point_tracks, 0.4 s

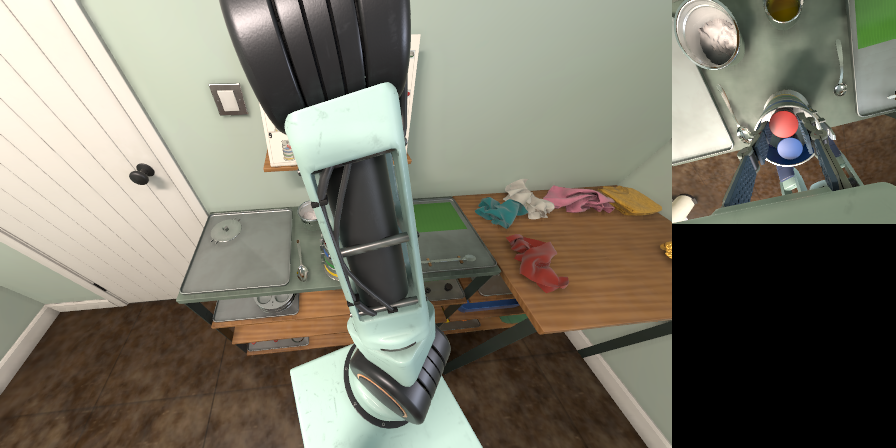R 16 20 696, 1 67 74, 100 -8 6, 46. Base. Head -20 48. Camera 689, 0 -67 -74
0: (340.5, 200.8, 0.606)
1: (329.5, 230.3, 0.694)
2: (350.7, 228.6, 0.698)
base: (0.000, 0.000, 0.000)
head: (-0.349, 0.839)

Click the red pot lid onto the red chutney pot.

0: (340.6, 205.3, 0.619)
1: (330.9, 233.5, 0.707)
2: (349.0, 232.1, 0.710)
